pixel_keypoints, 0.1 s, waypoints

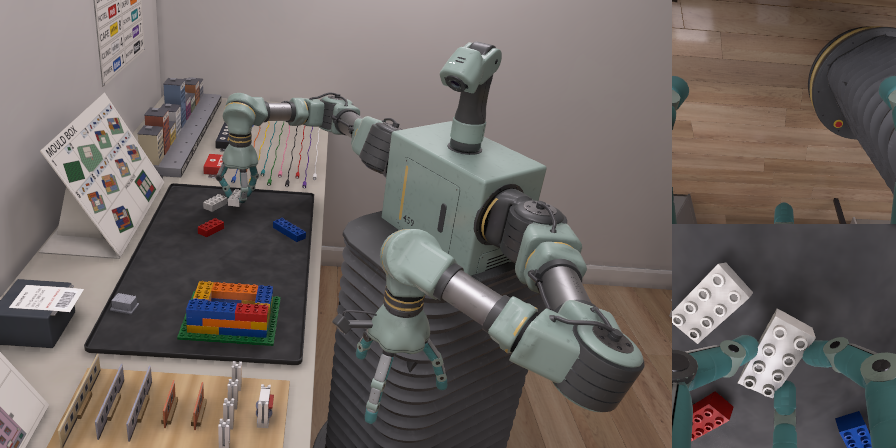R -262 -81 1753, -7 87 48, 98 16 -13, 35, tips 0 -30 147, 20 13 145, -20 13 145. L 89 254 1033, -7 87 48, -55 -44 71, 142, tips 0 82 147, 71 -41 147, -71 -41 147. Base. Camera 843, 8 -87 -48

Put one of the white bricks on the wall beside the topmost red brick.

R406376465398438465414441466t500511497i500493499m500493498 L563644500525690500587782500 B500501500
